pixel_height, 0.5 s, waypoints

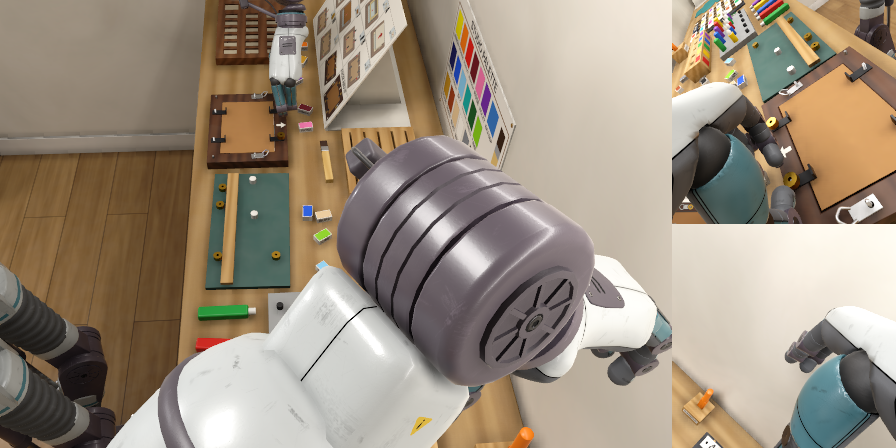R 163 448 233, 0 100 0, 94 0 34, 119, tips 21 -14 152, 30 130 154, 6 130 155. L -78 952 1135, 1 100 -2, -7 2 100, 11, tips 24 -36 133, 26 -81 135, 9 -54 92. Base. Camera 988, 3 76 64, 100 -4 0

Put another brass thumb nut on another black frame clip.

R532376541 L286149073499501500501t500500500i500500500m500500500 B500500500
